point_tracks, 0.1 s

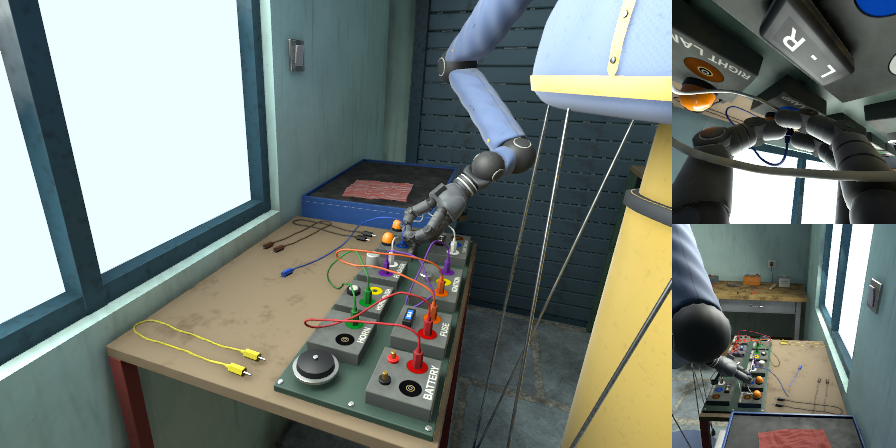R 177 31 1019, -75 65 14, 24 45 -86, 0, tips 0 -8 159, 15 -1 158, -15 19 161. Base. Camera 453, 1 -93 -36
0: (441.5, 204.1, 1.003)
1: (403.1, 233.2, 1.027)
2: (406.1, 236.9, 1.010)
3: (0.000, -0.008, 0.159)
4: (0.015, -0.001, 0.158)
5: (-0.015, 0.019, 0.161)
base: (0.000, 0.000, 0.000)

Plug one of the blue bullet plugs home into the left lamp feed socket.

0: (440.6, 205.2, 1.003)
1: (402.9, 234.8, 1.029)
2: (405.9, 238.6, 1.011)
3: (0.000, 0.013, 0.143)
4: (0.015, -0.013, 0.148)
5: (-0.015, -0.002, 0.149)
